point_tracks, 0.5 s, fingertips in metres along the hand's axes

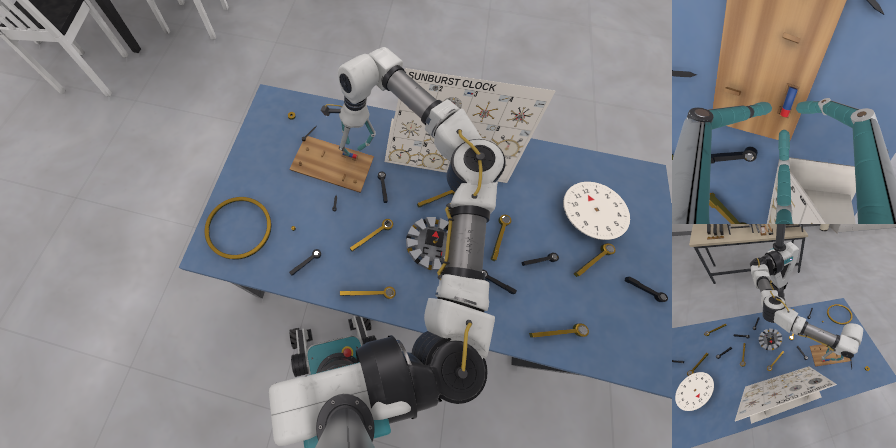R 52 -254 1021, 0 36 93, 53 -79 30, 37, tips 0 -25 199, 22 12 199, -22 13 199. Base. Camera 1754, 0 -36 -93
0: (352.6, 122.3, 0.909)
1: (346.2, 152.6, 1.013)
2: (355.2, 140.2, 1.030)
3 thumb: (0.000, -0.025, 0.199)
4 index: (0.022, 0.012, 0.199)
5 middle: (-0.022, 0.013, 0.199)
base: (0.000, 0.000, 0.000)

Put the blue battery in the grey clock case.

0: (351.0, 122.2, 0.927)
1: (346.5, 152.8, 1.029)
2: (352.1, 139.2, 1.048)
3 thumb: (0.000, -0.025, 0.200)
4 index: (0.022, 0.013, 0.199)
